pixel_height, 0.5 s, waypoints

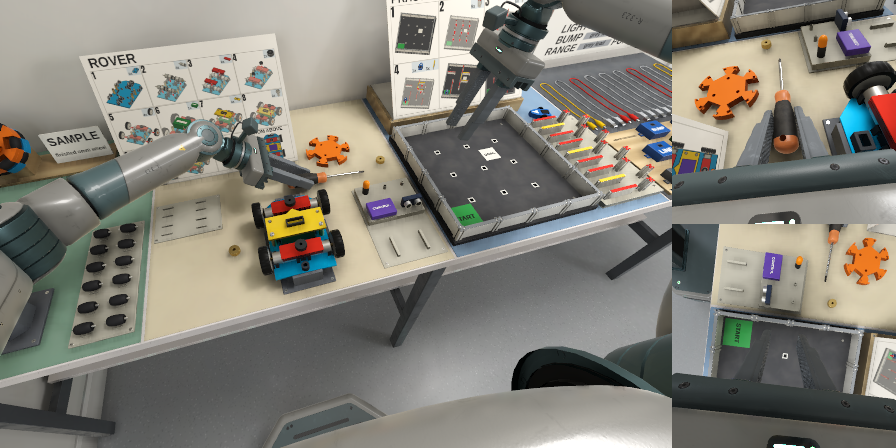R 259 407 557, -29 95 -8, -27 0 96, 40. L -77 569 567, 76 62 21, 27 0 -96, 33. Base. Camera 586, 0 80 60, 100 0 0

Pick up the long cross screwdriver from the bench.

R459126179500500500500 L304168053495498500468 B500500500
